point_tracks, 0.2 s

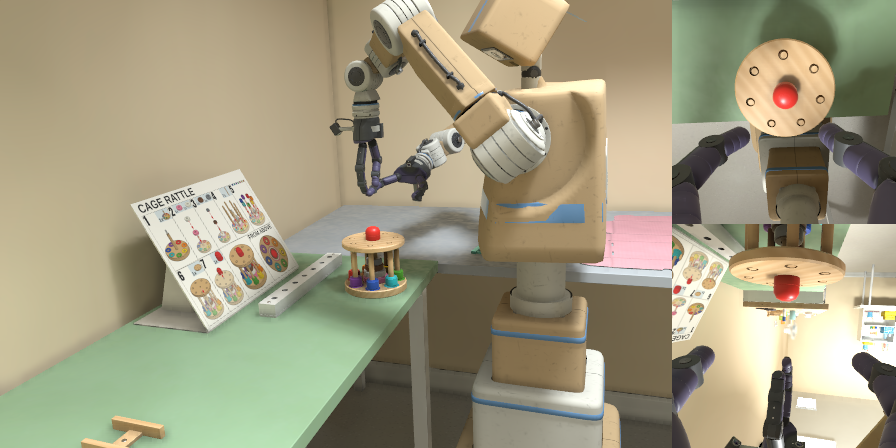R 136 -73 1461, -51 48 -71, 84 8 -54, 106, tips 0 -62 146, 0 61 146. L 76 -90 1361, 7 97 24, 39 -25 89, 52, tips 0 35 146, 0 -34 146. Base. Camera 495, -7 -97 -24
0: (412.6, 171.3, 1.546)
1: (369.1, 191.1, 1.494)
2: (415.7, 193.8, 1.427)
3: (0.000, -0.062, 0.146)
4: (0.000, 0.061, 0.146)
10: (365.9, 128.9, 1.332)
11: (374.2, 179.9, 1.393)
12: (363.1, 186.0, 1.328)
13: (0.000, 0.035, 0.146)
14: (0.000, -0.034, 0.146)
base: (0.000, 0.000, 0.000)

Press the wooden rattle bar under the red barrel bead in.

0: (412.6, 171.4, 1.546)
1: (369.1, 191.2, 1.495)
2: (415.6, 193.9, 1.427)
10: (361.8, 133.7, 1.297)
11: (373.4, 184.2, 1.375)
12: (355.7, 194.2, 1.277)
13: (0.000, 0.056, 0.146)
14: (0.000, -0.056, 0.146)
